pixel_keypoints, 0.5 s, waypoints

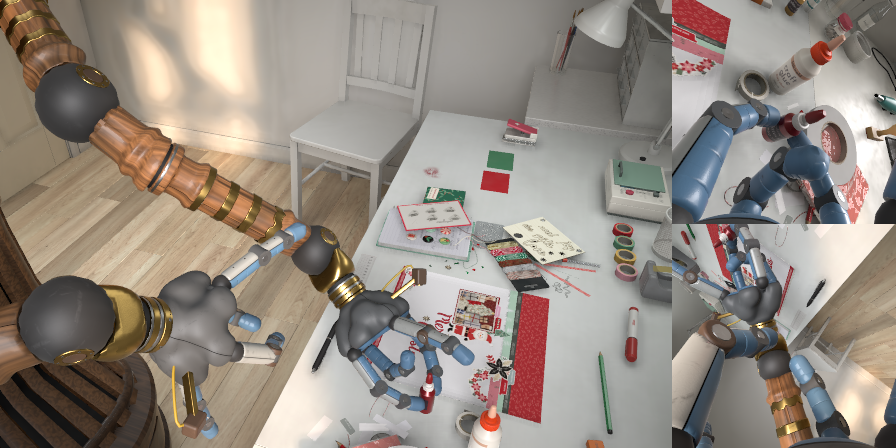R -101 146 765, 54 20 82, -74 -36 57, 25, tips 0 -23 179, 146 0 157, 0 22 179, -146 0 157. L 135 261 875, 60 77 -21, 35 -48 -80, 97, tips 0 142 158, 19 0 178, 0 26 113, -19 0 178. Camera 794, 0 -81 -59

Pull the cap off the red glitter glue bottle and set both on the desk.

R391630543461650538439627537t500500500i500500500m500500499r500500500 L500583532521678505510700512t500500499i487500493m500500500r512500493
